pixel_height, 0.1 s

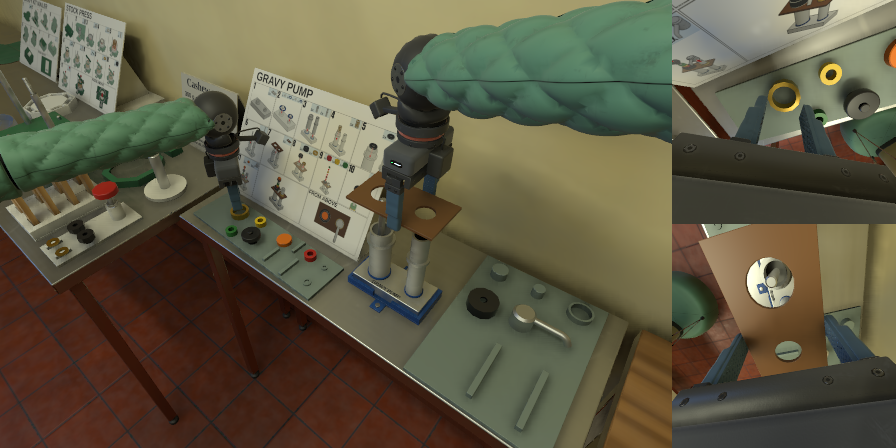R 106 413 489, 0 100 -1, 65 0 76, 90. L -247 579 725, 0 100 0, 27 0 -96, 40. Base. Camera 637, -2 68 74, 100 3 0

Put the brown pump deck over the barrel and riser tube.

R410215201501500500492 L235197058 B500500500
